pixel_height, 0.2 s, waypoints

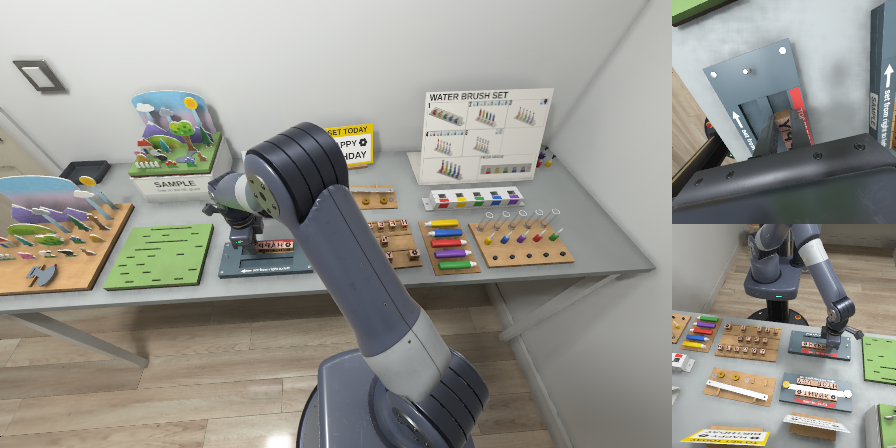R -232 648 431, 0 100 0, -6 0 100, 19. Base. Camera 685, 0 78 62, 100 0 0

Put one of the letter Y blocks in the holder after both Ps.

R252246038500499500508 B500500500
